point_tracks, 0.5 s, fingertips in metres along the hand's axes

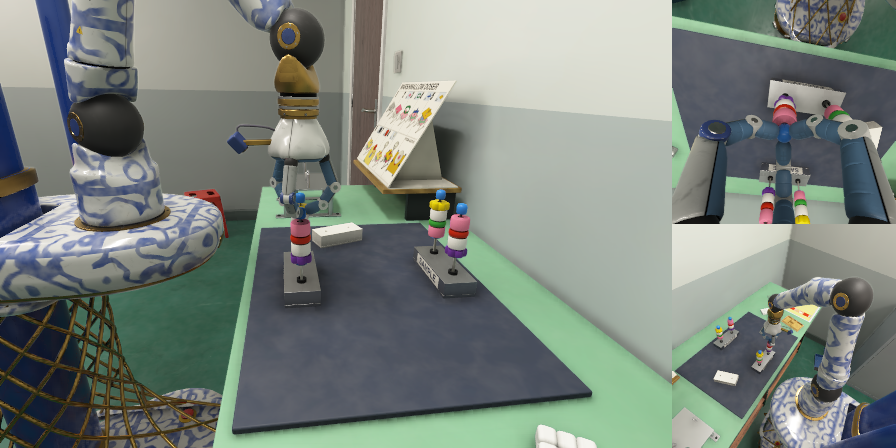R -57 -16 590, -2 94 35, 22 -34 92, 14, tips 0 -15 133, 13 8 133, -13 7 133. Base. Camera 353, 2 -94 -35
0: (298.1, 136.5, 0.548)
1: (296.1, 216.2, 0.575)
2: (302.6, 209.6, 0.606)
3 thumb: (0.000, -0.015, 0.133)
4 index: (0.013, 0.008, 0.133)
5 middle: (-0.013, 0.007, 0.133)
base: (0.000, 0.000, 0.000)

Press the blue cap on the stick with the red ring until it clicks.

0: (297.8, 125.2, 0.543)
1: (294.6, 207.3, 0.564)
2: (303.4, 199.1, 0.605)
3 thumb: (0.000, -0.021, 0.133)
4 index: (0.018, 0.010, 0.133)
5 middle: (-0.018, 0.010, 0.133)
